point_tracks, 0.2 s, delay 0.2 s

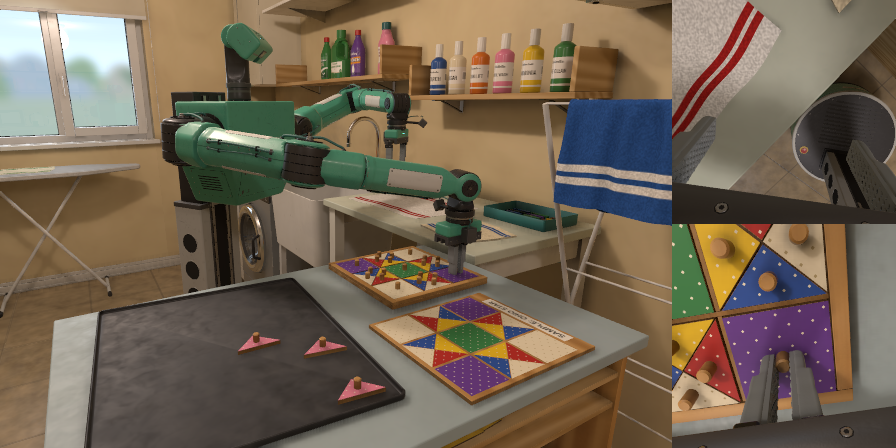R 297 110 1118, 0 97 26, 86 -13 49, 11. L 215 -216 1612, 1 96 26, -50 23 -84, 110. Base. Camera 439, -1 -96 -26
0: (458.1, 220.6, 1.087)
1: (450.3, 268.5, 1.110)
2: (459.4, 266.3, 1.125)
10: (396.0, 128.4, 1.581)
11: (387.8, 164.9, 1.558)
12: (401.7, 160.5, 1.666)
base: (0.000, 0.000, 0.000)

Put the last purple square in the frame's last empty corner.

0: (458.0, 221.3, 1.087)
1: (448.7, 269.6, 1.108)
2: (460.8, 266.6, 1.127)
10: (395.9, 128.4, 1.580)
11: (387.8, 164.9, 1.557)
12: (401.7, 160.5, 1.666)
